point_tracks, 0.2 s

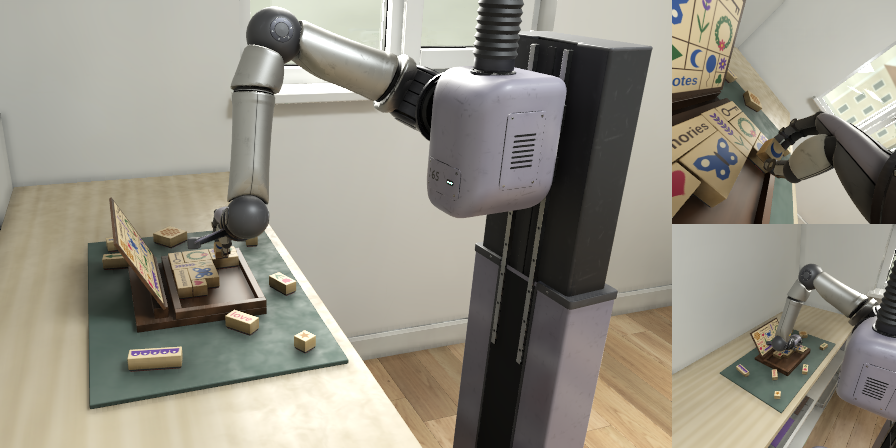R -211 40 1226, -17 68 71, -28 -73 63, 21, tips 13 22 104, 20 56 105, 6 56 105, -8 35 49. Base. Camera 580, 3 -93 -37
0: (225.6, 198.8, 1.141)
1: (224.2, 252.5, 1.213)
2: (220.3, 236.1, 1.239)
3: (0.013, 0.022, 0.104)
4: (0.020, 0.056, 0.105)
5: (0.006, 0.056, 0.105)
6: (-0.008, 0.035, 0.049)
base: (0.000, 0.000, 0.000)

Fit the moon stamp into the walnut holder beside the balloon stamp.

0: (225.4, 199.8, 1.140)
1: (223.3, 250.6, 1.217)
2: (220.7, 239.9, 1.233)
3: (0.014, 0.028, 0.103)
4: (0.020, 0.053, 0.104)
5: (0.005, 0.052, 0.104)
